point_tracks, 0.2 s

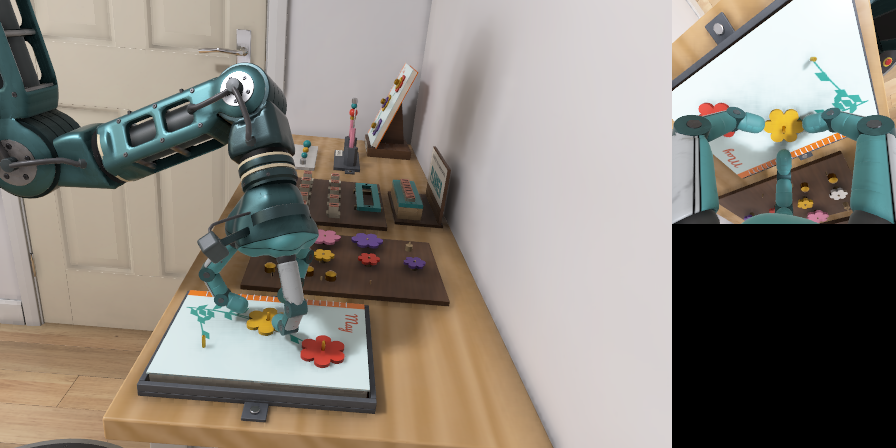R -79 104 590, -9 91 40, -49 -39 78, 47, tips 0 -32 136, 27 16 137, -27 16 137. Camera 371, 9 -91 -40
0: (271.2, 217.7, 0.543)
1: (278.9, 328.2, 0.564)
2: (256.7, 298.0, 0.617)
3: (0.000, -0.032, 0.136)
4: (0.027, 0.016, 0.137)
5: (-0.027, 0.016, 0.137)

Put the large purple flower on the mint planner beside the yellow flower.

0: (276.6, 204.0, 0.545)
1: (284.9, 314.8, 0.566)
2: (260.8, 285.3, 0.620)
3: (0.000, -0.033, 0.136)
4: (0.028, 0.016, 0.137)
5: (-0.028, 0.016, 0.137)
